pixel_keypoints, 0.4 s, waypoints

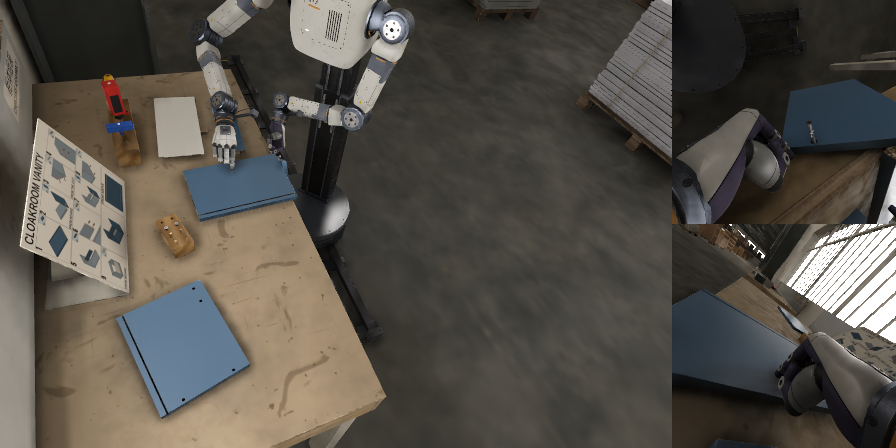R -362 -197 1413, -6 92 38, 22 39 -89, 0, tips 21 44 80, 19 49 125, 6 44 75, -10 41 66, -23 39 60. L -277 -280 1638, -54 71 -44, -27 -65 -71, 0, tips 21 -44 80, 19 -38 121, 6 -44 75, -10 -40 66, -22 -39 60. Base. Camera 1888, 16 -63 -76

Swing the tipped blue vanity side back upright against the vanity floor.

R393369512395419514395421515t501501500i501486494m500499500r500500501l500500500 L449380506430403504432410504t500500500i498489505m500501500r500500500l500500500 B500500500
